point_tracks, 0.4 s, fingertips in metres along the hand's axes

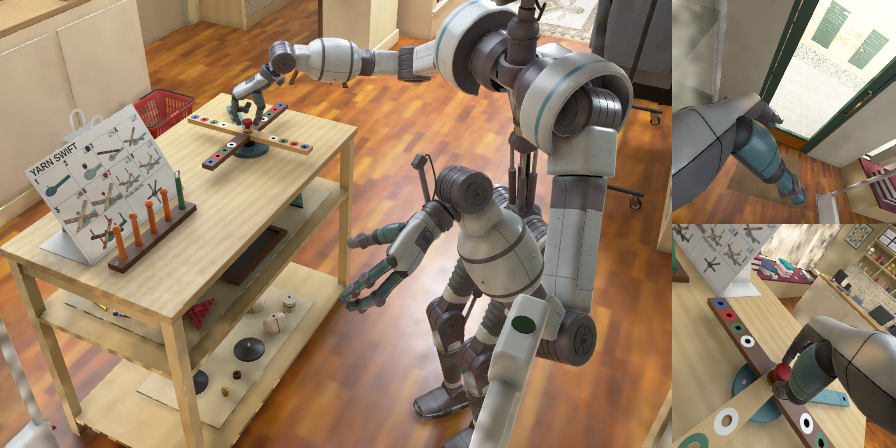R -299 -349 2226, -6 79 61, -100 -3 -6, 20, tips 22 30 153, 23 87 154, 8 55 93. L 31 84 1210, -82 37 43, 8 -68 73, 119, tips 21 14 152, 30 -130 154, 6 -130 154. Base. Camera 1182, 1 -80 -61
0: (245.5, 86.9, 2.153)
1: (252.4, 119.8, 2.227)
2: (240.4, 119.3, 2.225)
3 thumb: (0.022, 0.030, 0.153)
4 index: (0.023, 0.087, 0.154)
5 middle: (0.008, 0.055, 0.093)
10: (409.1, 245.3, 1.158)
11: (354.3, 242.1, 1.261)
12: (349.8, 297.4, 1.159)
13 thumb: (0.021, 0.014, 0.152)
14 index: (0.030, -0.130, 0.154)
15 middle: (0.006, -0.130, 0.154)
base: (0.000, 0.000, 0.000)

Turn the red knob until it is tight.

0: (245.4, 86.9, 2.153)
1: (249.4, 119.6, 2.226)
2: (243.4, 119.4, 2.225)
3 thumb: (0.023, 0.052, 0.147)
4 index: (0.026, 0.063, 0.149)
5 middle: (0.008, 0.054, 0.089)
10: (409.1, 245.2, 1.159)
11: (354.3, 242.0, 1.261)
12: (349.9, 297.3, 1.159)
13 thumb: (0.021, 0.013, 0.152)
